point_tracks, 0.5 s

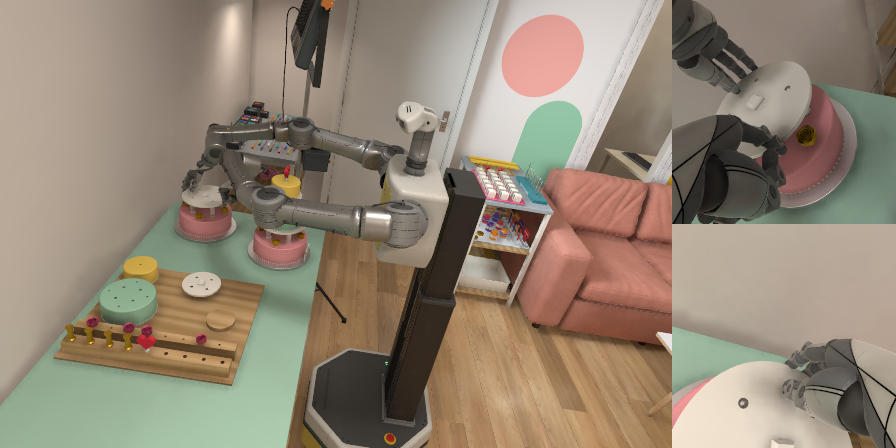R -548 -125 1788, 3 89 45, -86 -21 46, 28, tips 26 88 116, 33 128 126, 6 137 133, -21 128 127. L -394 -60 1717, 0 90 45, 86 23 -46, 0, tips 27 -86 102, 31 -118 132, 5 -44 71, -11 -41 64. Base. Camera 1027, 15 -85 -50
0: (194.7, 164.1, 1.733)
1: (204.1, 193.3, 1.777)
2: (195.6, 191.2, 1.799)
3: (0.026, 0.088, 0.116)
4: (0.033, 0.128, 0.126)
5: (0.006, 0.137, 0.133)
6: (-0.021, 0.128, 0.127)
10: (230.7, 178.7, 1.664)
11: (235.8, 208.3, 1.713)
12: (231.9, 207.2, 1.722)
13: (0.027, -0.086, 0.102)
14: (0.031, -0.118, 0.132)
15: (0.005, -0.044, 0.071)
16: (-0.011, -0.041, 0.064)
base: (0.000, 0.000, 0.000)

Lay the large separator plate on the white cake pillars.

0: (192.9, 164.2, 1.737)
1: (201.8, 193.2, 1.781)
2: (194.3, 191.4, 1.801)
3: (0.026, 0.089, 0.116)
4: (0.031, 0.117, 0.130)
5: (0.006, 0.136, 0.133)
6: (-0.020, 0.117, 0.132)
10: (232.5, 179.8, 1.659)
11: (237.4, 209.3, 1.709)
12: (233.5, 208.2, 1.717)
14: (0.032, -0.138, 0.121)
15: (0.006, -0.043, 0.070)
16: (-0.011, -0.040, 0.064)
